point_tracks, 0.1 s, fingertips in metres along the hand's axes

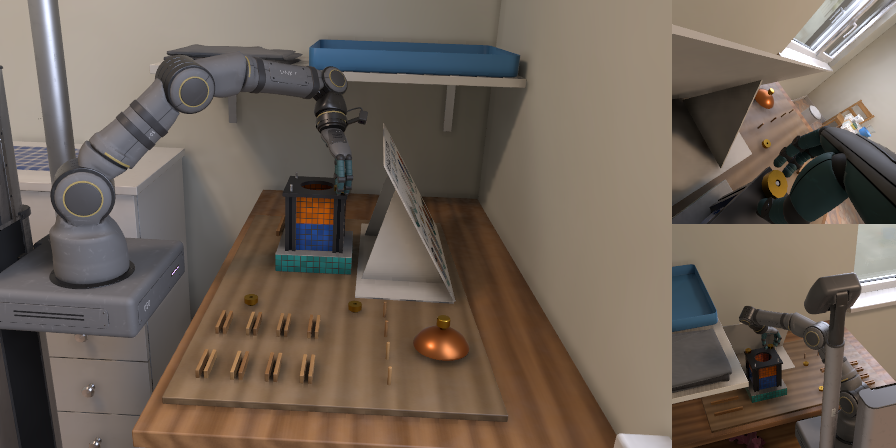R 9 -77 1241, -4 94 34, 19 34 -92, 34, tips 12 16 104, 20 62 105, 5 62 105. Base. Camera 1344, 3 -94 -34
0: (341.9, 126.6, 1.200)
1: (337.1, 181.5, 1.266)
2: (342.2, 188.9, 1.216)
3 thumb: (0.012, 0.016, 0.104)
4 index: (0.020, 0.062, 0.105)
5 middle: (0.005, 0.062, 0.105)
base: (0.000, 0.000, 0.000)

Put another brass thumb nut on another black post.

0: (342.9, 118.0, 1.190)
1: (337.9, 173.8, 1.255)
2: (343.1, 180.8, 1.206)
3 thumb: (0.013, 0.016, 0.105)
4 index: (0.020, 0.062, 0.106)
